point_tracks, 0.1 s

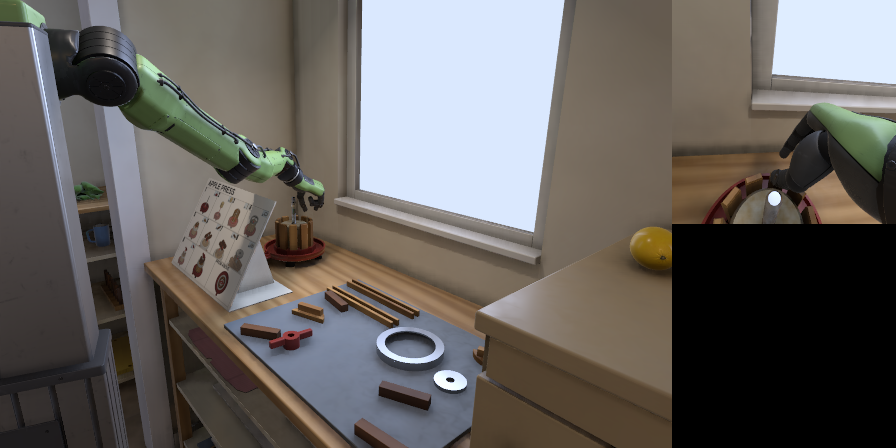R -83 -55 1452, -7 76 65, 97 -10 22, 10, tips 15 29 125, 15 64 126, 6 44 74, -10 40 66. Camera 529, 0 -96 -28
0: (310.9, 176.2, 1.374)
1: (305.2, 206.8, 1.449)
2: (314.1, 206.0, 1.455)
3: (0.015, 0.029, 0.125)
4: (0.015, 0.064, 0.126)
5: (0.006, 0.044, 0.074)
6: (-0.010, 0.040, 0.066)

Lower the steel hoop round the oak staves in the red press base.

0: (315.0, 176.8, 1.366)
1: (309.2, 207.4, 1.441)
2: (318.3, 206.7, 1.447)
5: (0.007, 0.044, 0.074)
